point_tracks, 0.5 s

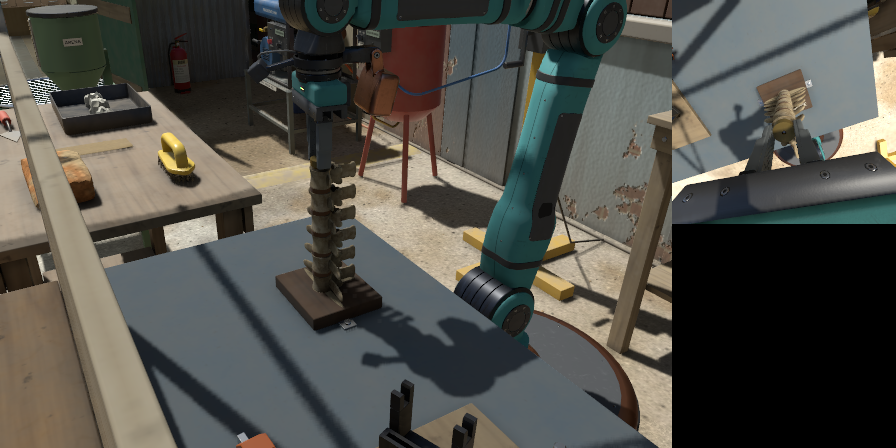R -25 -103 895, 0 89 46, -36 -42 83, 27. Camera 579, 0 -89 -46
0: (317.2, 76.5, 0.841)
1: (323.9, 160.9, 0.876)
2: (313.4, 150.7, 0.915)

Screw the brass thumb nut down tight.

0: (317.1, 76.6, 0.841)
1: (317.5, 157.9, 0.887)
2: (319.4, 153.3, 0.904)
